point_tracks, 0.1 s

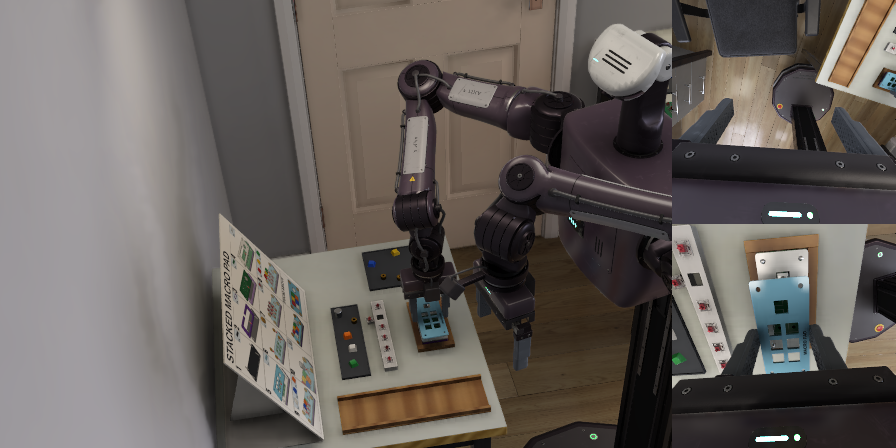R 201 191 2018, 9 76 64, 99 -15 4, 55. L 255 170 1449, 9 76 65, -33 -59 74, 110. Base. Camera 1532, -9 -76 -65
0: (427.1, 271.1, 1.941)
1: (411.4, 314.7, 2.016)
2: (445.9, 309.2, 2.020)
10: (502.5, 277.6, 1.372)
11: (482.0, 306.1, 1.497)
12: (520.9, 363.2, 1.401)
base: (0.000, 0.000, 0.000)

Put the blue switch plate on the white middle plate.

0: (426.5, 268.3, 1.965)
1: (412.9, 310.8, 2.042)
2: (443.2, 306.0, 2.044)
10: (502.5, 277.4, 1.372)
11: (482.0, 305.9, 1.497)
12: (520.9, 363.0, 1.401)
